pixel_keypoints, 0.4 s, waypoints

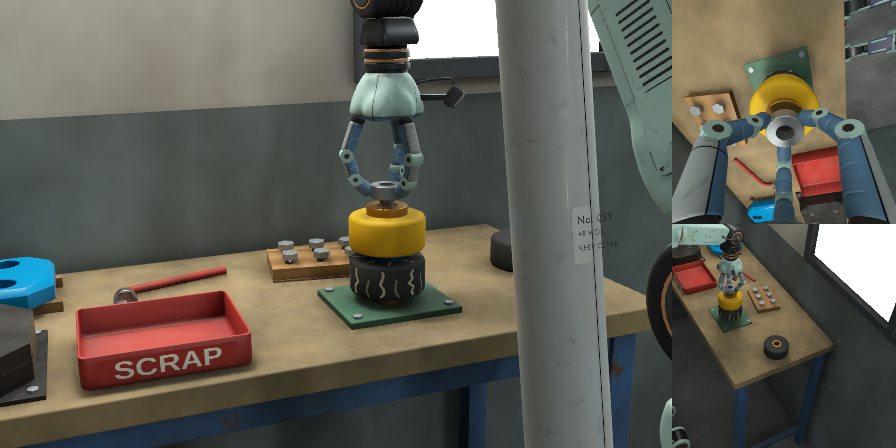R 68 -52 1015, 2 97 24, -43 23 -87, 37, tips 0 -25 146, 24 12 146, -23 13 146. Base. Camera 377, -2 -97 -25

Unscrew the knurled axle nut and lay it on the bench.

R548300498549431494549439502t500527487i468482479m533484479 B500500500
